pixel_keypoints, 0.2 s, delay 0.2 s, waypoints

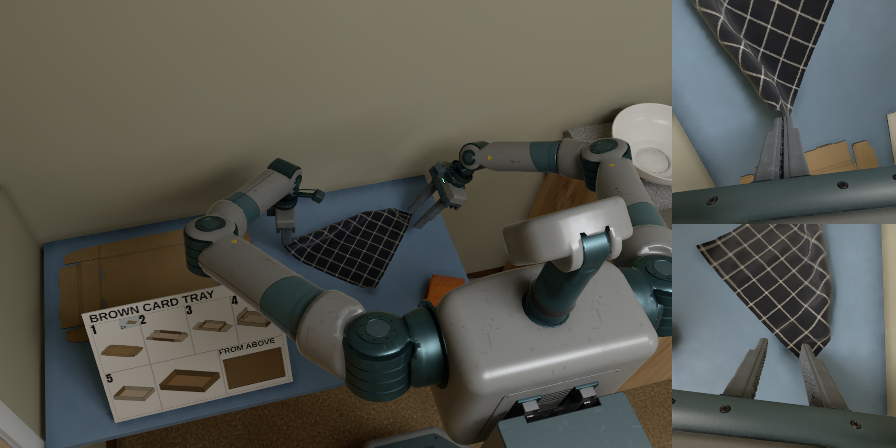R 222 -21 1850, -52 59 62, -25 -80 55, 45. L -132 39 1768, -4 58 81, 7 81 -58, 1. Base. Camera 1550, 4 -57 -82

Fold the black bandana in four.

R616432481592487481585460482 L449480499450523501450517498 B500500500
